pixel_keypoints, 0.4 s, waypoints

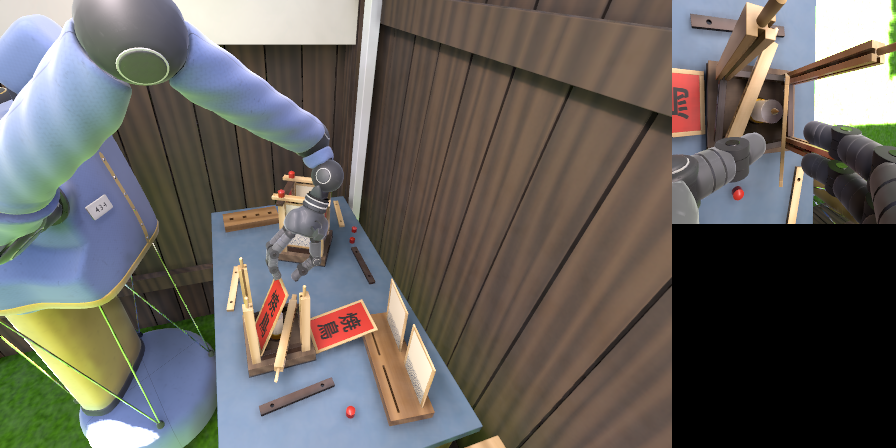R -125 120 851, -40 89 23, -85 -26 -47, 32, tips 0 -28 177, 15 26 178, -15 27 178. Base. Camera 1626, 5 -80 -60

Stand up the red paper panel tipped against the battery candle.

R464523508453586504439581509t500506500i500495500m500493500 B500500500
